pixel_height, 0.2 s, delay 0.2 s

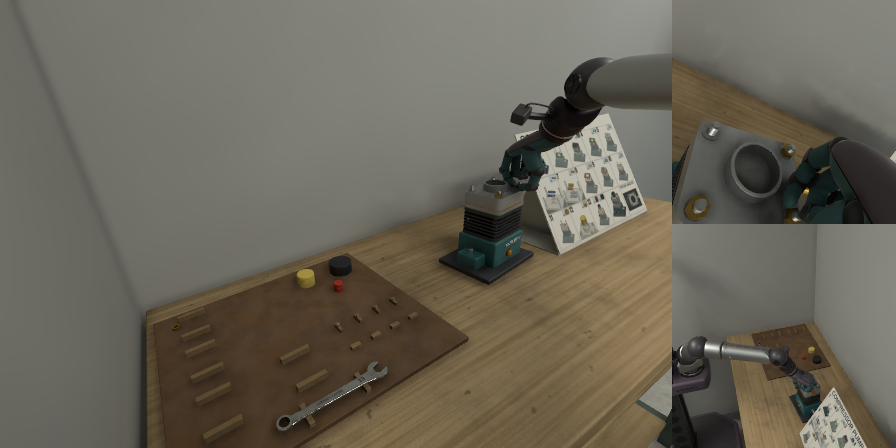R 369 245 670, -1 100 0, -18 0 98, 6, tips 18 31 107, 19 61 107, 7 43 74, -10 40 66, -22 39 59. Base. Camera 417, -3 40 92, 100 9 0

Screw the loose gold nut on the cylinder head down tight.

R512187172500502499501t500500499i498502502m500500500r500500500l500501500 B499499496
